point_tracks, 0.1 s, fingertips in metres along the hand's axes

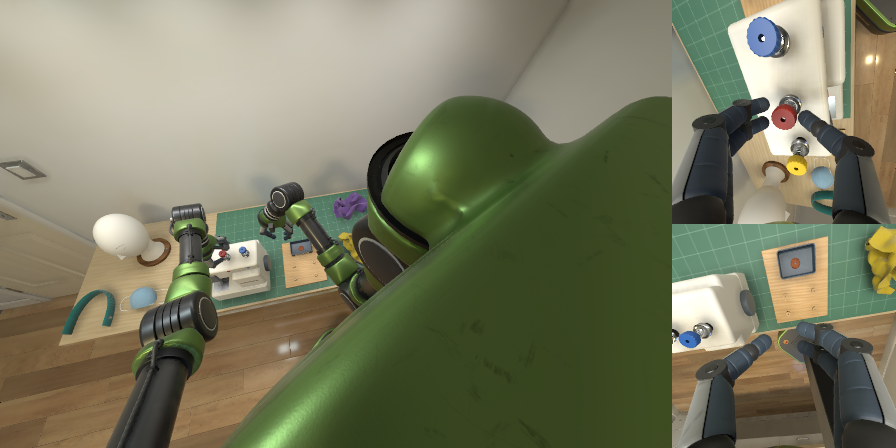R -213 44 843, 0 53 85, 99 -11 7, 27, tips 0 -22 145, 12 22 147, -12 22 146. L -437 113 859, 3 30 95, -12 95 -30, 31, tips 0 25 145, 12 -24 147, -12 -24 146. Base. Camera 1832, 0 -53 -85
0: (270.8, 217.1, 0.741)
1: (272.1, 235.3, 0.841)
2: (284.8, 233.9, 0.844)
3 thumb: (0.000, -0.022, 0.145)
4 index: (0.012, 0.022, 0.147)
5 middle: (-0.012, 0.022, 0.146)
10: (202.5, 246.0, 0.745)
11: (219.3, 259.0, 0.852)
12: (222.9, 245.8, 0.867)
13 thumb: (0.000, 0.025, 0.145)
14 index: (0.012, -0.024, 0.147)
15 middle: (-0.012, -0.024, 0.146)
base: (0.000, 0.000, 0.000)

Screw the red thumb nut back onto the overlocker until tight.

10: (208.0, 245.3, 0.746)
11: (223.4, 258.8, 0.852)
12: (219.3, 246.6, 0.866)
14 index: (0.012, -0.024, 0.146)
